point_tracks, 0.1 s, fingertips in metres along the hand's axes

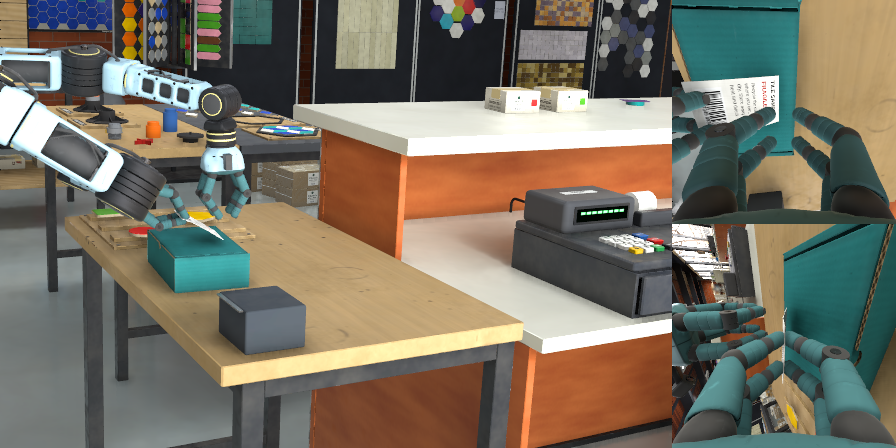R -317 -18 2024, 80 39 45, -46 89 4, 0, tips 19 -5 131, 19 6 131, -19 4 130, -19 -7 130. L -228 -28 2041, 1 97 26, 92 -10 37, 17, tips 19 16 131, 19 -17 131, -19 -16 131, -19 17 131. Base. Camera 581, 4 -97 -24
0: (125.0, 190.0, 1.970)
1: (180.5, 209.7, 2.024)
2: (176.1, 218.5, 2.025)
3 thumb: (0.019, -0.005, 0.131)
4 index: (0.019, 0.006, 0.131)
5 middle: (-0.019, 0.004, 0.130)
6 ring: (-0.019, -0.007, 0.130)
10: (220.8, 151.1, 2.010)
11: (231.5, 208.2, 2.048)
12: (214.2, 210.0, 2.034)
13 thumb: (0.019, 0.016, 0.131)
14 index: (0.019, -0.017, 0.131)
15 middle: (-0.019, -0.016, 0.131)
16 ring: (-0.019, 0.017, 0.131)
base: (0.000, 0.000, 0.000)

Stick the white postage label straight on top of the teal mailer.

0: (123.5, 198.8, 1.975)
1: (179.0, 218.2, 2.028)
2: (174.5, 227.2, 2.029)
3 thumb: (0.019, 0.011, 0.122)
4 index: (0.019, -0.016, 0.118)
5 middle: (-0.019, -0.017, 0.118)
6 ring: (-0.019, 0.013, 0.118)
10: (218.4, 159.5, 2.026)
11: (229.1, 216.0, 2.063)
12: (211.9, 217.8, 2.050)
15 middle: (-0.019, -0.017, 0.131)
